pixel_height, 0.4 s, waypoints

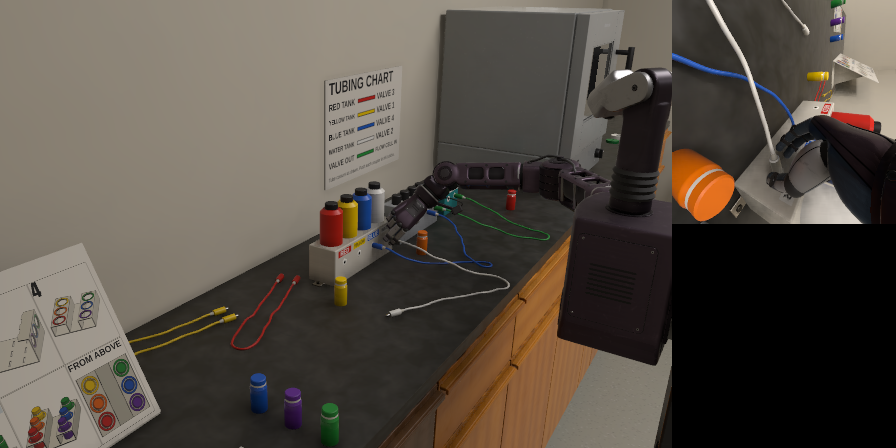R 150 594 1511, -46 75 47, -55 17 -82, 28, tips 13 20 104, 21 61 105, 5 61 105, -9 35 49, -19 34 44. Base. Camera 653, 0 35 94, 100 -1 0

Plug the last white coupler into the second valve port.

R397224090500500500503t499497501i499500500m501501500r501498505l501498504
